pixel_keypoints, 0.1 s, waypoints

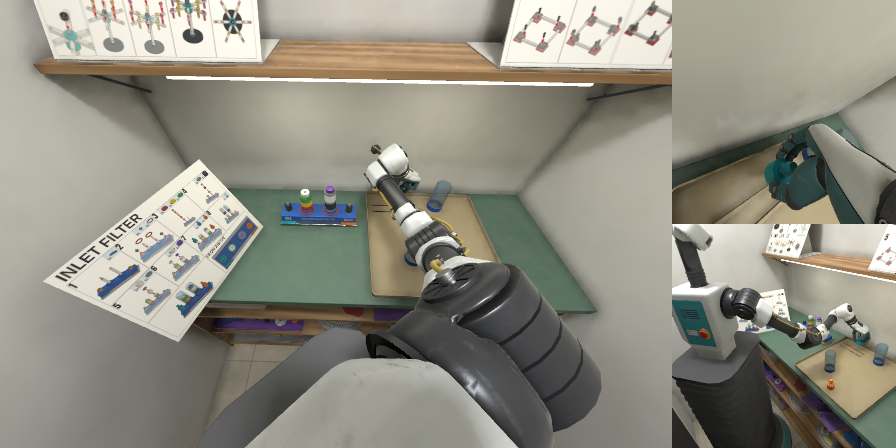R 252 -130 880, -1 63 77, 83 -43 36, 28, tips 15 23 125, 24 66 125, 6 67 125, -10 40 59, -21 39 54. Base. Head -38 50. Camera 669, 1 -63 -78

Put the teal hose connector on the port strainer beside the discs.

R566398447555443454561437451t500507498i500496499m500496499r500501498l500500499 B500500500 E501500
